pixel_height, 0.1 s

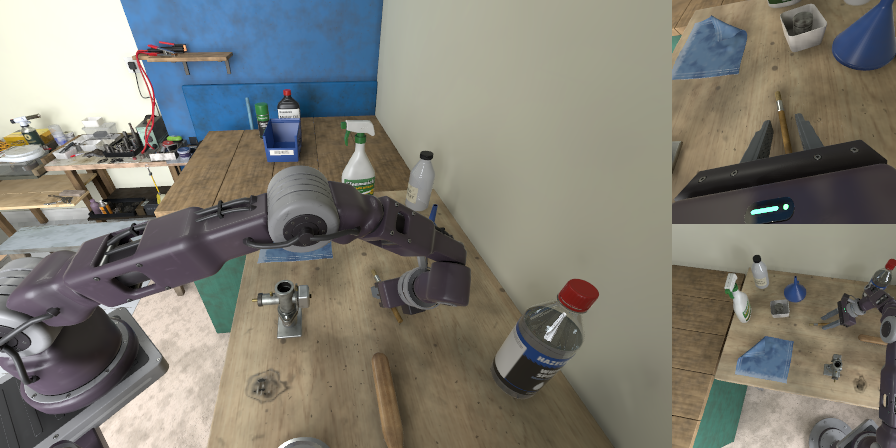R 113 522 429, -19 77 61, 96 0 29, 40. Camera 539, 0 61 79, 100 0 0

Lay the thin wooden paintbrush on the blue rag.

R385288018500500500460
